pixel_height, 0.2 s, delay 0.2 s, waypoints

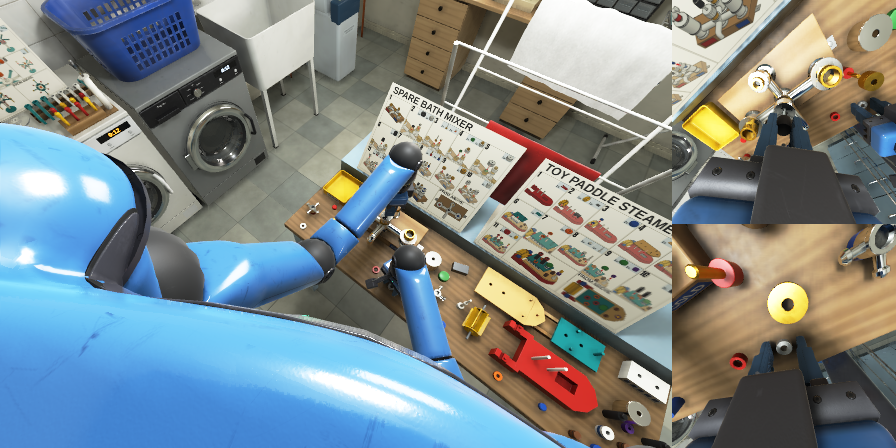R 174 853 239, 0 100 0, 52 0 -85, 35. L 161 720 440, 0 100 0, 3 0 -100, 21. Base. Camera 868, 0 88 47, 100 0 0

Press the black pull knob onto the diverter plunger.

R391285015500500500500 L388209141500501500489 B500500500
